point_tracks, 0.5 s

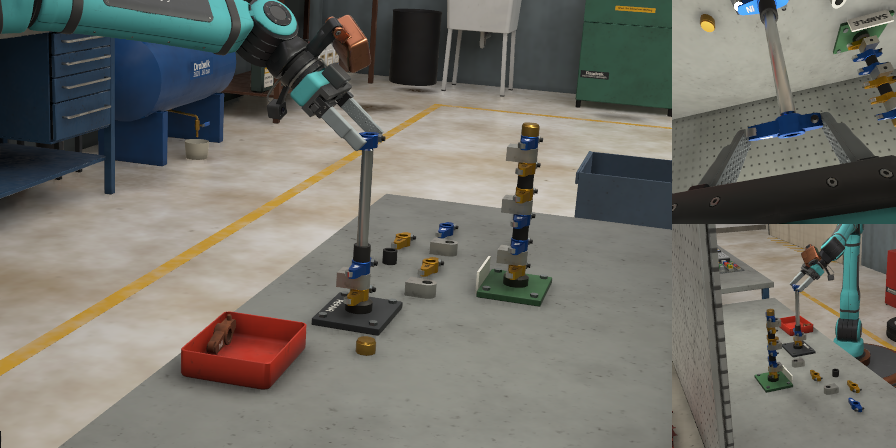R 45 -134 1707, 69 72 -5, 31 -24 92, 82. Camera 615, 5 -96 -26
0: (309.8, 79.0, 1.713)
1: (354.2, 140.7, 1.660)
2: (373.8, 129.7, 1.754)

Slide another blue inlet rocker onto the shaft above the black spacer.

0: (308.9, 87.9, 1.717)
1: (354.1, 149.3, 1.668)
2: (371.9, 138.8, 1.753)
